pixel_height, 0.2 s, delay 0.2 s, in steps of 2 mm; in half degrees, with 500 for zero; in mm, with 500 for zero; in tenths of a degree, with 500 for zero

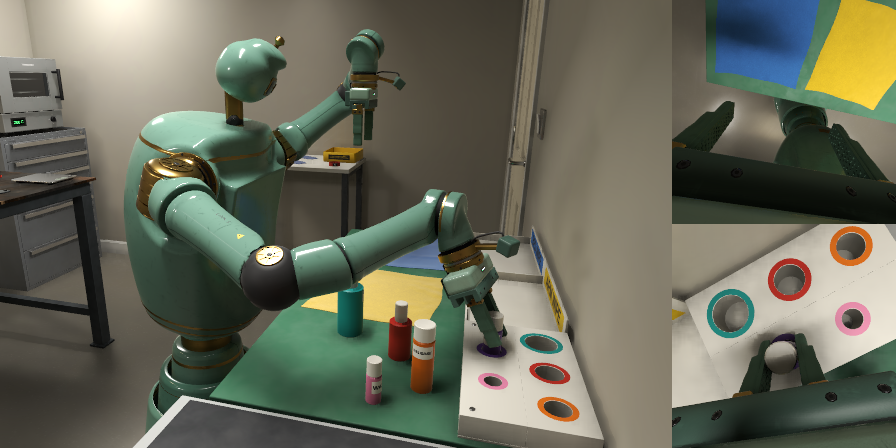R 258 390 712, 41 88 -26, -51 -1 -86, 27. L 69 141 1253, 0 100 0, -27 0 -96, 110. Base. Camera 1316, 0 28 96, 100 -1 0

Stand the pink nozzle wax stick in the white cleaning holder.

R495333462500500500515 L362137587 B500500500
